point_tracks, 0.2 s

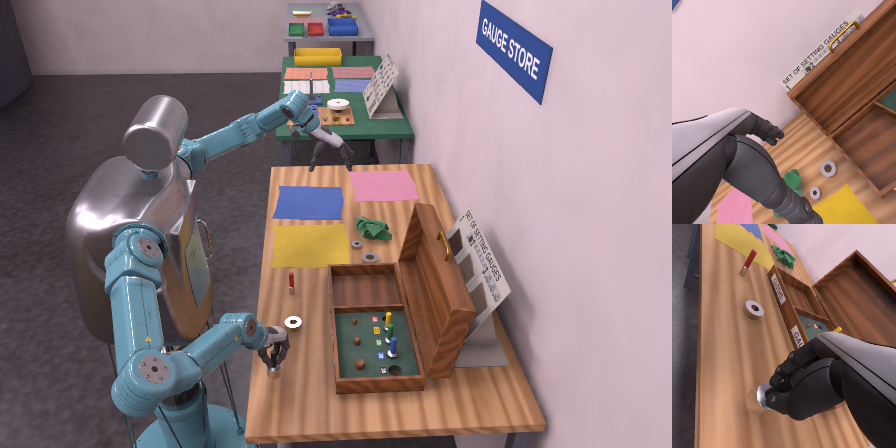R -161 351 1428, 0 84 54, 67 -40 62, 6, tips 16 34 125, 24 57 125, 6 55 126. L -16 -173 1694, 0 85 53, -100 3 -6, 96, tips 15 12 123, 21 -106 124, 4 -106 125. Base. Camera 1143, 0 -84 -53
0: (269.7, 324.4, 1.363)
1: (268.8, 361.9, 1.420)
2: (276.5, 356.2, 1.436)
3: (0.016, 0.034, 0.125)
4: (0.024, 0.057, 0.125)
5: (0.006, 0.055, 0.126)
10: (329.8, 129.9, 1.630)
11: (310.8, 167.1, 1.690)
12: (348.7, 166.1, 1.698)
13: (0.015, 0.012, 0.123)
14: (0.021, -0.106, 0.124)
15: (0.004, -0.106, 0.125)
base: (0.000, 0.000, 0.000)

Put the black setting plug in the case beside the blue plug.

0: (273.8, 313.5, 1.346)
1: (273.2, 351.4, 1.404)
2: (279.1, 347.3, 1.416)
3: (0.016, 0.046, 0.121)
4: (0.022, 0.051, 0.123)
5: (0.006, 0.050, 0.123)
10: (329.7, 129.8, 1.630)
11: (310.8, 167.1, 1.690)
12: (348.6, 166.0, 1.698)
